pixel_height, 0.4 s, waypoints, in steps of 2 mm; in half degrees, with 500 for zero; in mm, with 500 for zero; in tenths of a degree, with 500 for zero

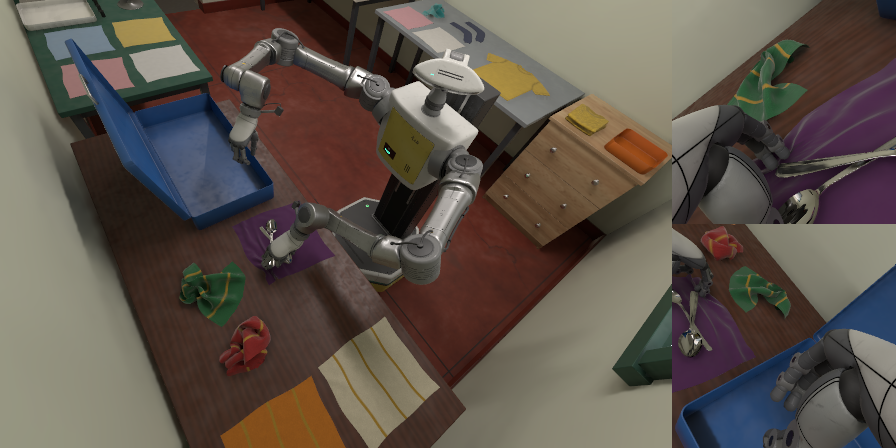R -195 803 762, 5 100 7, -49 9 -87, 26, tips 15 29 134, 26 72 135, 7 72 135, -10 43 72. L -63 975 462, 0 100 1, 81 0 59, 78, tips 11 -3 134, 26 -98 135, 7 -96 135, -11 -43 71. Base. Camera 1776, 12 84 53, 99 -14 0

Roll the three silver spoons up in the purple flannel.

R248155486500501500499t500500500i500500500m500500500r500500499 L279256400500501500495t501498500i500504500m500503500r500500499 B500500500
